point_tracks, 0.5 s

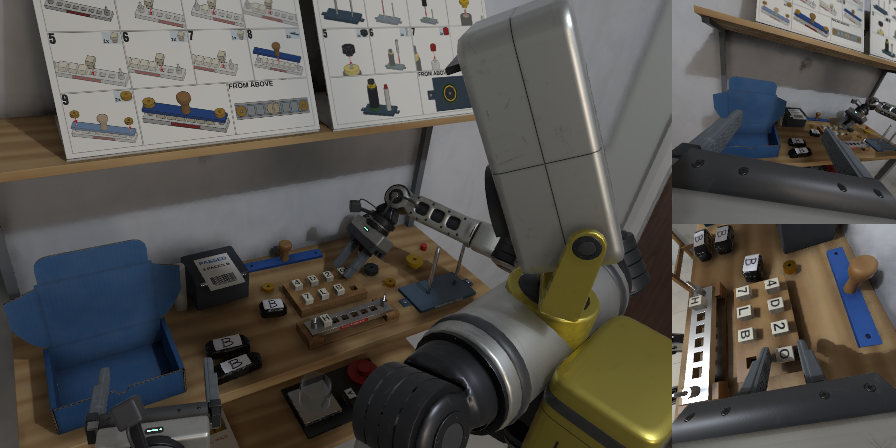R 18 104 1232, -63 77 10, -49 -49 72, 37. L -219 186 639, -26 -47 84, 96 -3 29, 110. Base. Camera 774, 9 -85 -52
0: (374.9, 227.7, 1.221)
1: (348.8, 273.4, 1.212)
2: (336.8, 260.2, 1.253)
10: (153.9, 456.4, 0.538)
11: (210.9, 368.2, 0.658)
12: (99.3, 379.9, 0.621)
base: (0.000, 0.000, 0.000)

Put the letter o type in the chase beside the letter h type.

0: (374.8, 229.3, 1.222)
1: (348.5, 274.9, 1.214)
2: (336.6, 261.5, 1.254)
